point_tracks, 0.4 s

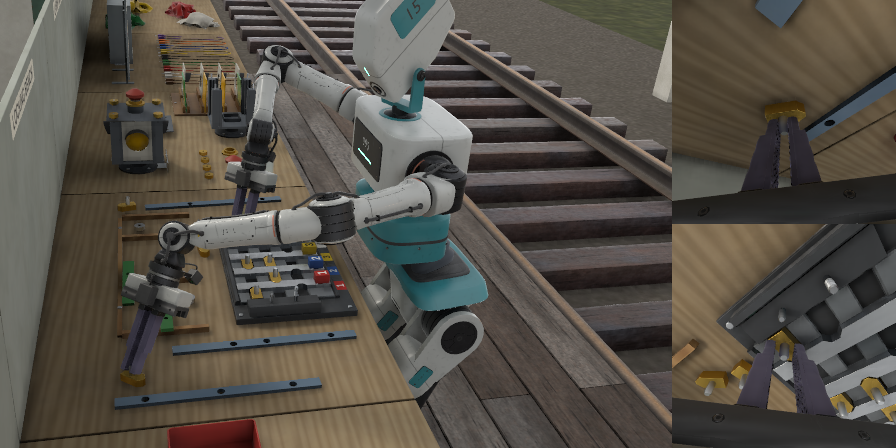R -247 16 1966, -23 95 21, 84 30 -46, 22. L -389 271 1462, -32 94 -7, 87 27 -40, 11. Base. Camera 953, 7 -89 -44
0: (248.3, 184.4, 1.941)
1: (232.6, 226.8, 1.975)
2: (245.2, 231.8, 1.956)
10: (152.6, 304.9, 1.470)
11: (137.6, 367.5, 1.456)
12: (125.2, 361.9, 1.468)
base: (0.000, 0.000, 0.000)

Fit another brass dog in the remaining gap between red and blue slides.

0: (247.6, 176.2, 1.932)
1: (231.8, 218.9, 1.967)
2: (244.4, 223.8, 1.947)
10: (152.5, 290.7, 1.460)
11: (136.4, 352.9, 1.447)
12: (128.1, 349.5, 1.455)
